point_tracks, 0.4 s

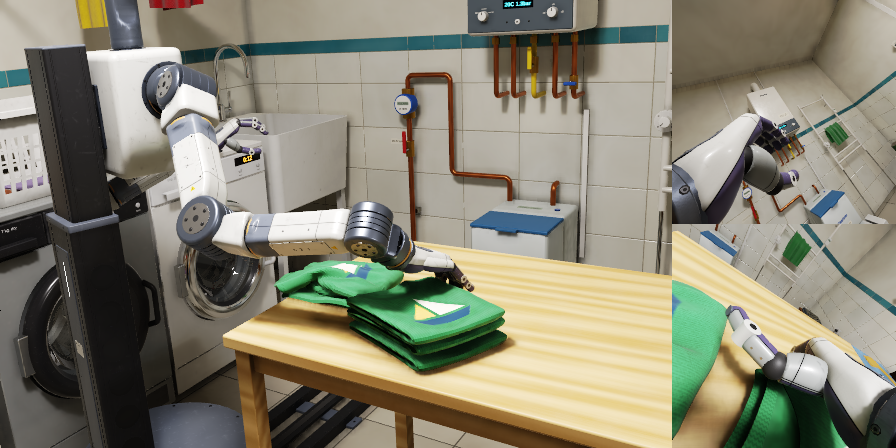R 169 140 1251, 22 90 38, 79 -40 47, 19, tips 116 39 44, 20 72 126, 4 74 125, -13 74 122, -29 103 103. L -216 -236 2020, 90 26 35, -33 93 15, 40, tips 15 -19 124, 21 -75 125, 4 -74 125, -13 -75 121, -27 -77 109. Base. Camera 1314, -7 -96 -28
0: (418.7, 242.1, 1.206)
1: (422.8, 307.5, 1.242)
2: (438.9, 297.5, 1.261)
3: (0.116, 0.039, 0.044)
4: (0.020, 0.072, 0.126)
5: (0.004, 0.074, 0.125)
6: (-0.013, 0.074, 0.122)
7: (-0.029, 0.103, 0.103)
10: (218.7, 127.1, 1.978)
11: (255.7, 150.1, 2.024)
12: (262.4, 130.1, 2.015)
13: (0.015, -0.019, 0.124)
14: (0.021, -0.075, 0.125)
15: (0.004, -0.074, 0.125)
16: (-0.013, -0.075, 0.121)
17: (-0.027, -0.077, 0.109)
base: (0.000, 0.000, 0.000)

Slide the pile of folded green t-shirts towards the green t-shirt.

0: (413.0, 243.5, 1.203)
1: (416.9, 309.0, 1.239)
2: (432.6, 298.5, 1.260)
4: (0.022, 0.075, 0.125)
7: (-0.028, 0.105, 0.102)
10: (218.7, 127.1, 1.978)
11: (255.7, 150.2, 2.024)
12: (262.4, 130.0, 2.015)
14: (0.021, -0.074, 0.125)
15: (0.004, -0.075, 0.125)
17: (-0.028, -0.076, 0.109)
